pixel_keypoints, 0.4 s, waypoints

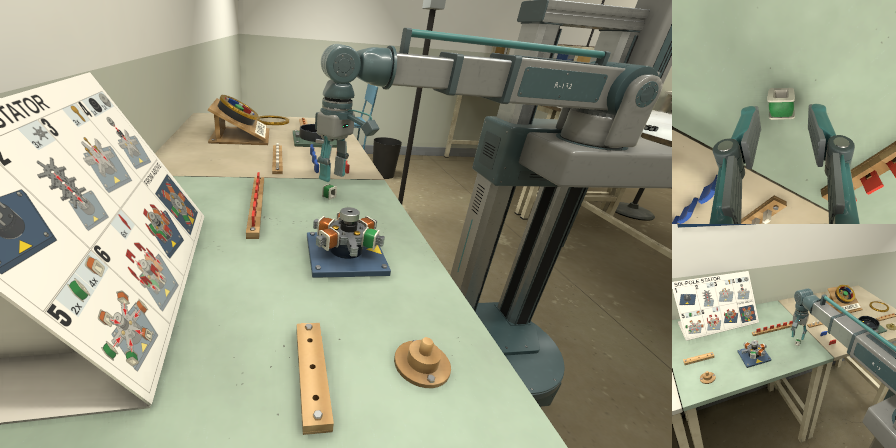R -8 -119 839, -7 88 47, -63 32 -71, 40. Camera 1204, 7 -88 -47

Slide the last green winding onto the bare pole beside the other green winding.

R498369526503439524486449526
